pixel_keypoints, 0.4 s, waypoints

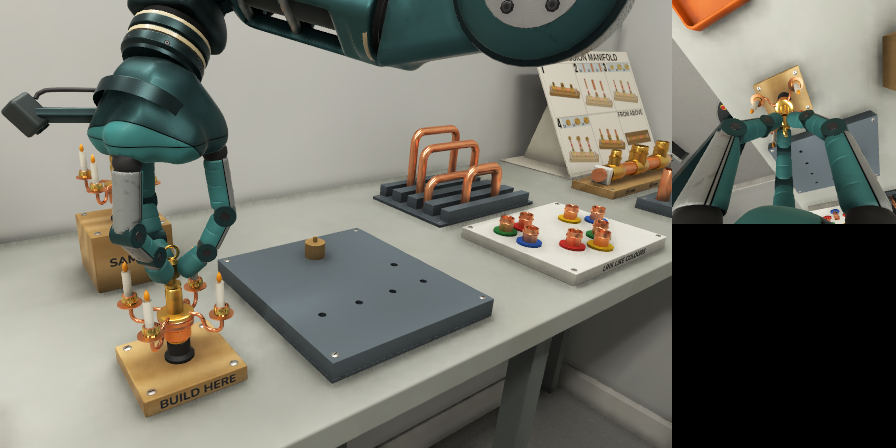R -138 31 428, -4 93 36, 31 -33 89, 7, tips 0 -11 152, 11 6 152, -11 6 152. Camera 286, 4 -93 -36

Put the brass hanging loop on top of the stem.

R324344503328566511342552496t500510494i485491491m515492491
